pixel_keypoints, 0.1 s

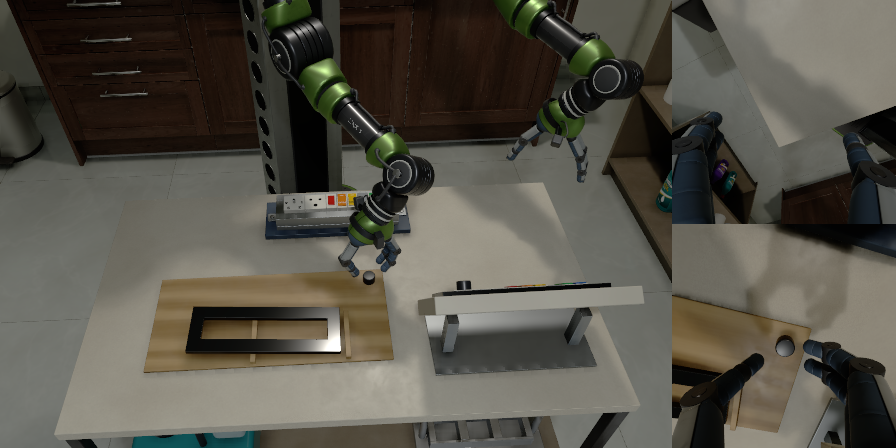R 68 86 1178, 1 69 72, 93 -27 25, 43, tips 0 -31 145, 12 29 146, -12 29 146. L 451 -129 1232, 2 69 72, -90 -30 32, 126, tips 0 75 145, 12 -74 147, -12 -74 147. Base. Camera 1762, -2 -70 -72

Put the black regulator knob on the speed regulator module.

R534503503519569504545557502t500502500i500498500m500498500 L723340500 B500500500
